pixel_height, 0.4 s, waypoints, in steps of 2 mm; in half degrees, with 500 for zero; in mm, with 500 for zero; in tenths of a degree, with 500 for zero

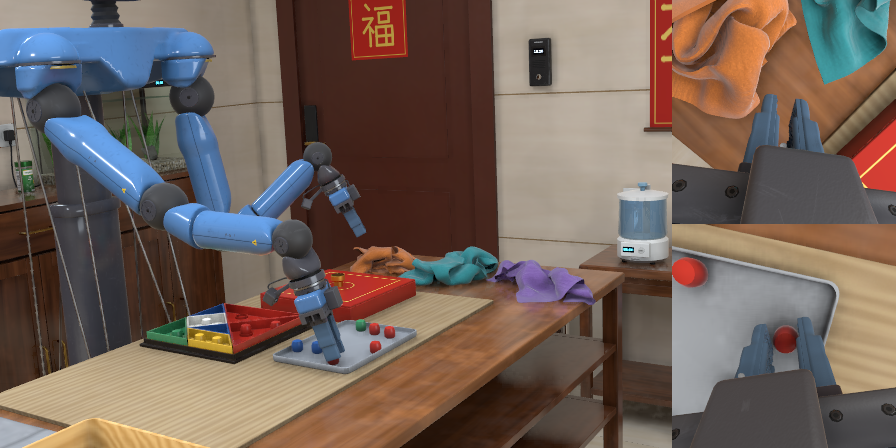R -36 527 1602, 29 96 -7, -22 0 -97, 24. L 36 434 2312, 44 90 1, -2 2 -100, 13. Base. Camera 1386, -1 18 98, 100 6 0

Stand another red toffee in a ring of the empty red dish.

R332348431500500500476 L358229476 B500500500
